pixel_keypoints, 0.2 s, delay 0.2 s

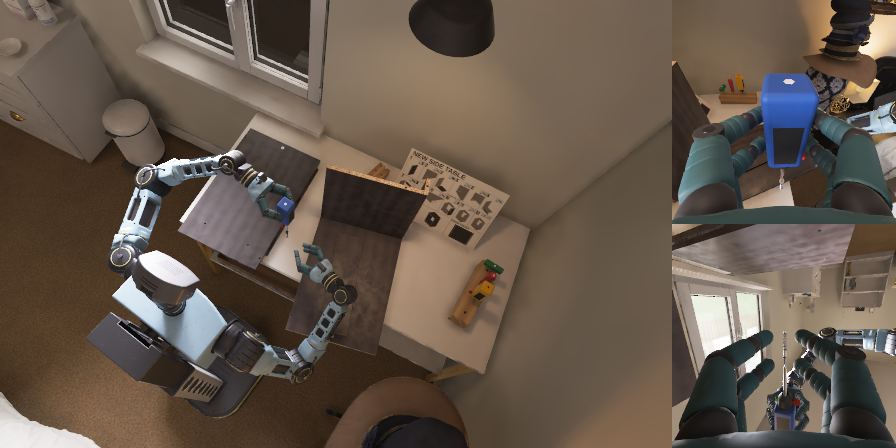R -120 99 1541, -68 -63 38, -73 59 -33, 22, tips 18 -19 131, 19 19 131, -19 19 131, -19 -19 131. L -159 -42 1374, 74 67 6, -60 69 -40, 34, tips 18 27 131, 19 -23 129, -19 -24 129, -19 27 132. Base. Camera 2448, 8 -40 -91

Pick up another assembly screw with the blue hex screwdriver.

R483567504464529502457537504t500500500i500500501m500500500r500500500 L420440499444485502452472497t500458479i501551455m501551457r501444458 B500500500
